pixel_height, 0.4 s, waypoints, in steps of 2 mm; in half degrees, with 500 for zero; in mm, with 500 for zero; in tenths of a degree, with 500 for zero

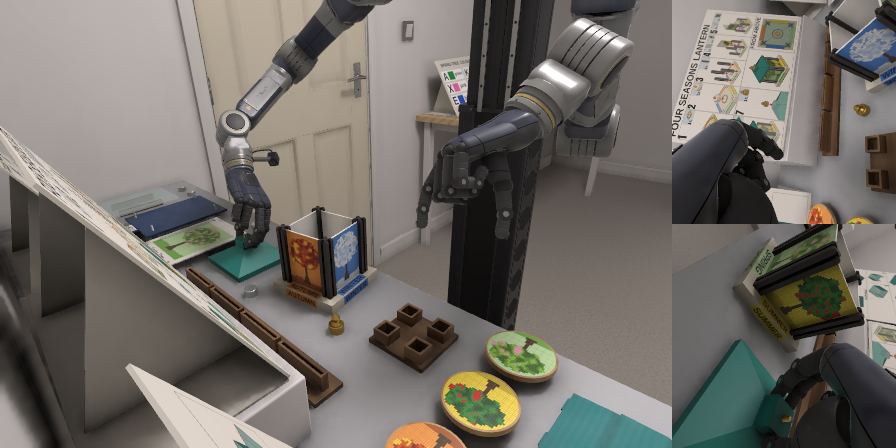R -206 370 748, -30 91 -29, 69 0 -72, 27, tips 15 24 124, 24 66 125, 6 66 125, -10 40 64, -21 40 57. L 141 219 453, -19 89 -43, 98 13 -16, 55, tips 15 1 125, 15 -95 125, 6 -44 74, -10 -40 66, -21 -40 60. Base. Camera 1204, -3 42 91, 100 6 0

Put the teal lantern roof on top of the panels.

R240205454500500500485t502517495i499489497m499491497r500500496l501501497 L462222493500501500501t500500500i500500500m500500499r500500500l500500500 B500500500
